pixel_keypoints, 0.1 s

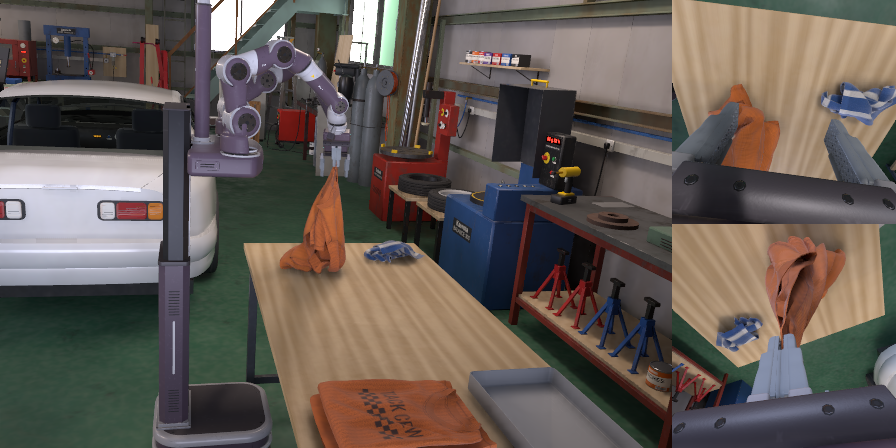R 1 -224 2272, -2 87 49, -100 -5 5, 3. L -8 -209 2600, -5 99 16, 99 2 16, 92. Base. Camera 1654, 7 -96 -27

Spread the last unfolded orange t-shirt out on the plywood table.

R500351490505397491496397494 L497378499509422498483420497 B500500500
